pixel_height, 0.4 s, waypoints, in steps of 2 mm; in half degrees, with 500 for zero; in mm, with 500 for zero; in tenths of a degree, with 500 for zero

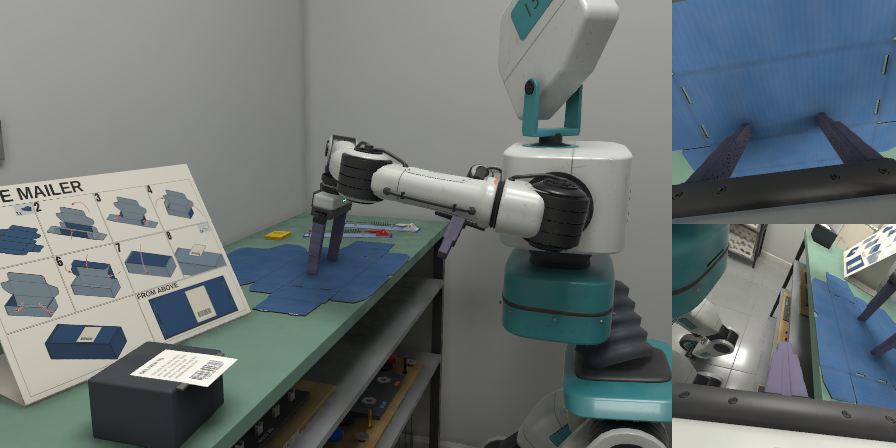R 248 360 1413, -45 56 -70, -89 -27 36, 0. L -32 372 1371, -17 98 7, -36 0 -93, 108. Base. Camera 1249, 0 20 98, 100 1 0

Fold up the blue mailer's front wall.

R443252443500499501501 L340264434499500498501 B500500500
